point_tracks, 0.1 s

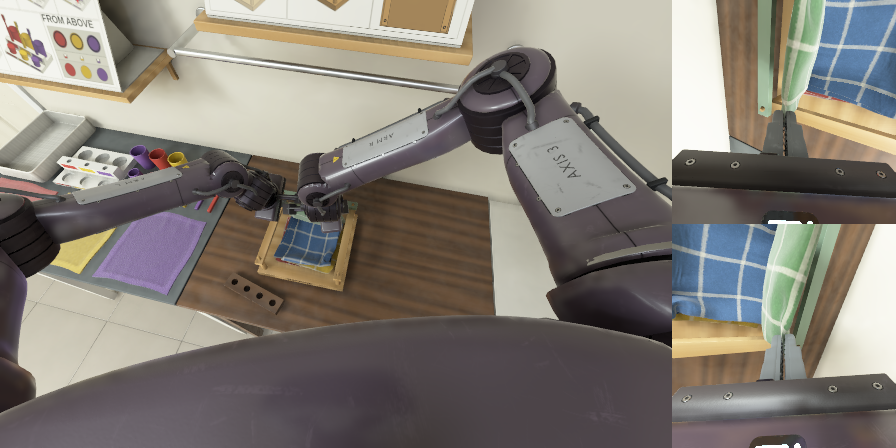R -8 -33 749, 8 2 100, -13 -99 3, 2. L -152 -62 763, 7 3 100, -19 98 -1, 2. Base. Head -8 60. Camera 1581, 0 -49 -87
0: (327.5, 207.4, 0.629)
1: (332.6, 214.9, 0.749)
2: (331.6, 206.8, 0.749)
10: (266.7, 195.4, 0.644)
11: (279.8, 204.7, 0.763)
12: (281.3, 197.1, 0.763)
base: (0.000, 0.000, 0.000)
head: (-0.138, 1.049)

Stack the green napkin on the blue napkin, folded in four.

0: (327.0, 214.1, 0.633)
1: (331.8, 220.3, 0.753)
2: (330.8, 211.9, 0.753)
10: (266.6, 202.7, 0.647)
11: (279.5, 210.4, 0.767)
12: (281.0, 202.4, 0.767)
base: (0.000, 0.000, 0.001)
